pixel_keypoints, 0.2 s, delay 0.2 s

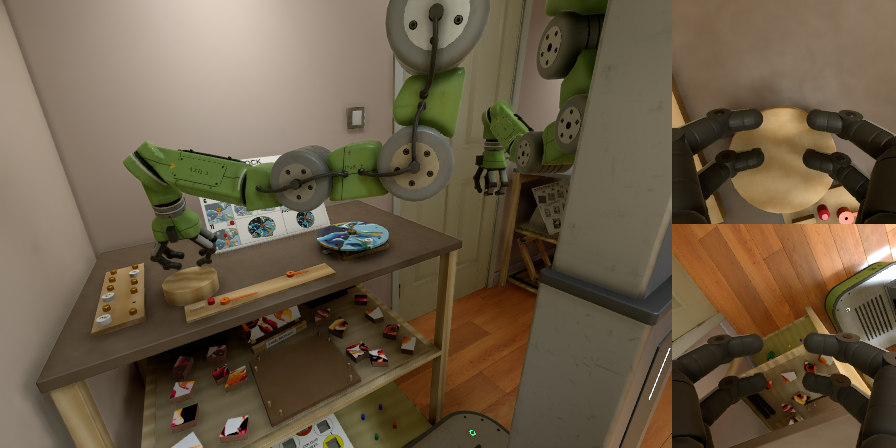R 521 -101 1032, 5 94 34, 1 34 -94, 30, tips 18 -23 131, 18 23 131, -18 23 131, -18 -23 131. L -345 92 720, -1 79 61, 97 -13 18, 32, tips 19 24 131, 18 -24 131, -18 -24 130, -18 24 131. Base. Camera 1211, -5 -94 -34

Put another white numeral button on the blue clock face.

R654402500647452500654458500t500500500i500500500m500500500r500500500 L298518398320573423296584396t500499499i500500500m500500500r500500500 B500500500
